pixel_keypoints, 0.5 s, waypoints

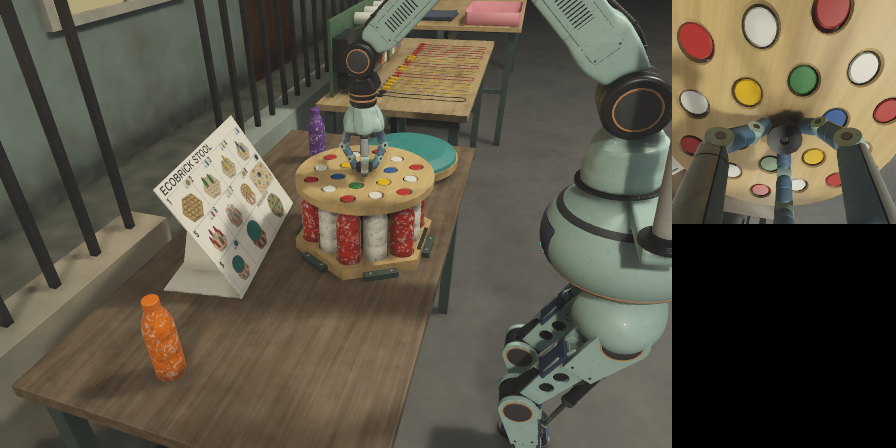R 66 -139 1173, 4 84 54, 86 25 -45, 36, tips 0 -24 148, 22 14 147, -24 14 147. Base. Camera 724, -4 -84 -54

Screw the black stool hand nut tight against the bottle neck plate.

R527338500522408499533414500t500510496i488491494m515491494 B500500500
